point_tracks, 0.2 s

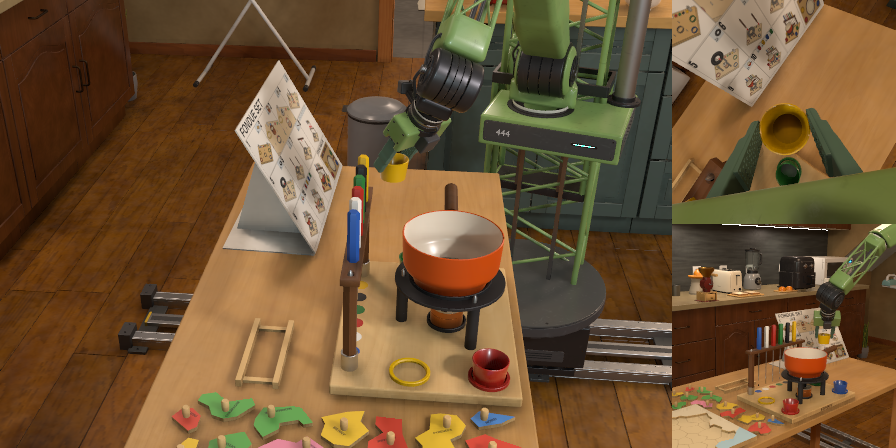R 106 -117 1608, -36 51 78, 77 -31 55, 56. Base. Camera 885, 0 -87 -49
0: (418.0, 123.2, 1.514)
1: (375.8, 166.7, 1.587)
2: (405.2, 156.0, 1.629)
base: (0.000, 0.000, 0.000)

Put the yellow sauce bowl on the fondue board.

0: (424.8, 127.3, 1.450)
1: (382.2, 171.7, 1.525)
2: (408.3, 161.6, 1.562)
